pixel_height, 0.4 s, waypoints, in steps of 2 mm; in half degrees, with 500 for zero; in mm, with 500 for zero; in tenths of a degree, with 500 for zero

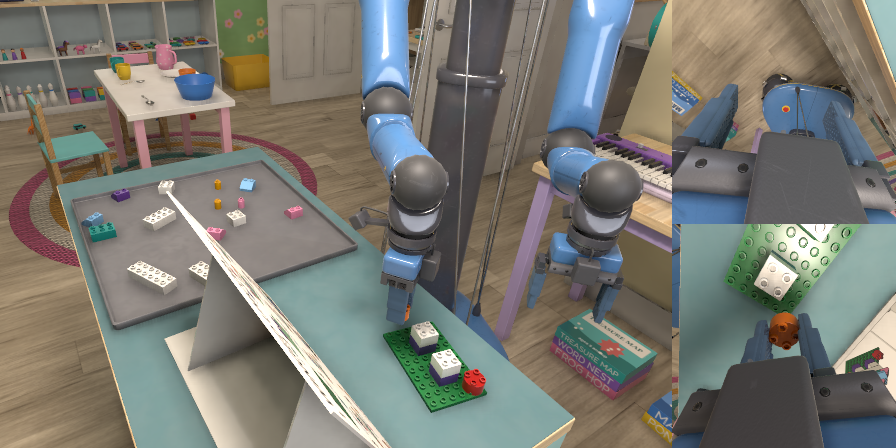R 124 520 588, 0 100 0, -41 0 -91, 31. L 403 529 616, 0 100 0, -96 0 29, 94. Base. Camera 1394, 2 53 85, 100 -4 0

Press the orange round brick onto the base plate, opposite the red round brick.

R397322421500500500469 L564304433
